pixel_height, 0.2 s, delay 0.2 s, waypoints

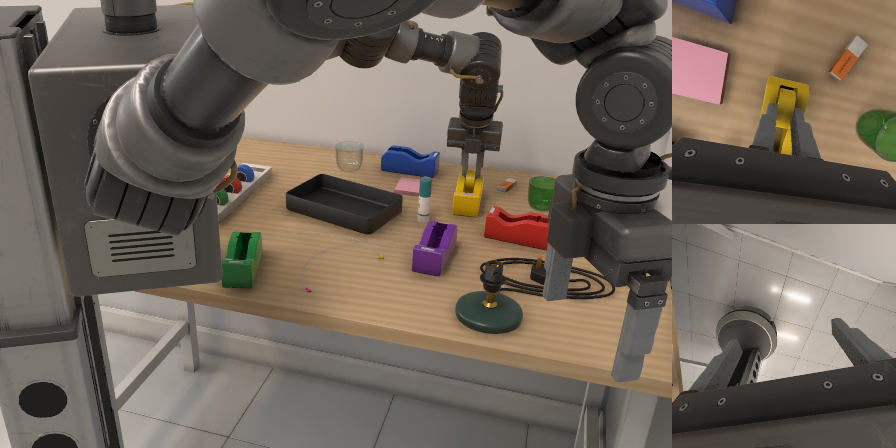R 223 352 508, 0 100 0, 20 0 -98, 110. L 303 589 1435, 6 96 26, 97 0 -25, 18. Base. Camera 659, 0 45 89, 100 -1 0

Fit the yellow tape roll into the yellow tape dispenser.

R588322307 L470170068500499500520 B500500499
